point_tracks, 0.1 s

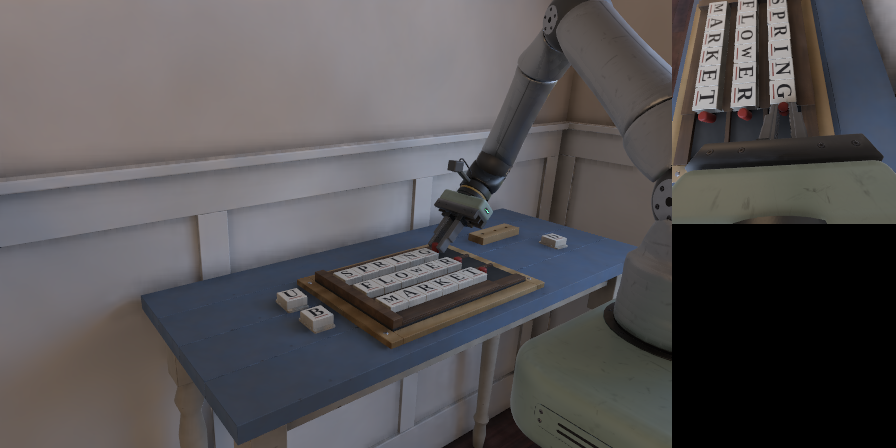R 217 43 1056, -59 79 -17, -58 -26 77, 14. Base. Camera 1212, 1 -95 -31
0: (468.1, 198.7, 1.076)
1: (443.4, 245.6, 1.043)
2: (431.6, 240.9, 1.069)
base: (0.000, 0.000, 0.000)

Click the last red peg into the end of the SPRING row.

0: (468.1, 200.9, 1.078)
1: (441.0, 246.8, 1.050)
2: (434.0, 244.0, 1.065)
